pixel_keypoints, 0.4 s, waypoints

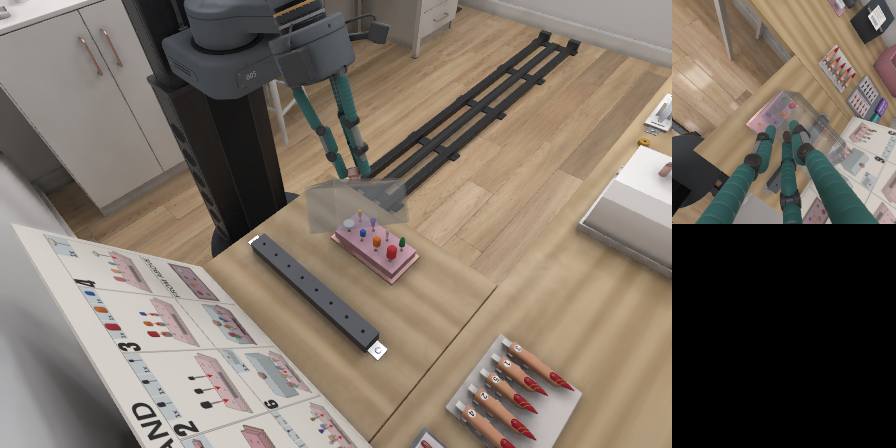R 28 -90 583, 34 81 48, 61 19 -77, 26. Base. Camera 577, -4 -63 -78

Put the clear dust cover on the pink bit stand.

R491303488521409489527420493 B500500500
